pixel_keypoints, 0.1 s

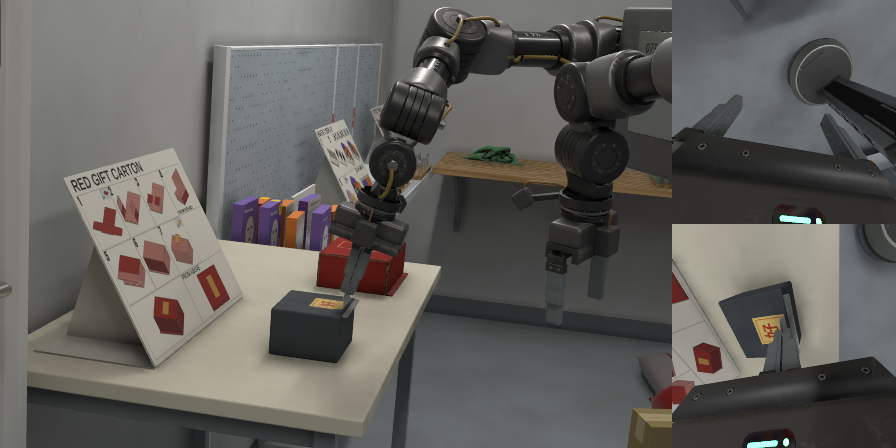R 22 96 1559, -31 92 24, 93 35 -14, 0. L 322 105 1341, -2 95 31, 64 -22 73, 110. Base. Camera 506, 7 -98 -20

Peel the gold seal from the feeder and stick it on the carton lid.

R532472499504575499513580499 L746488500 B500500500
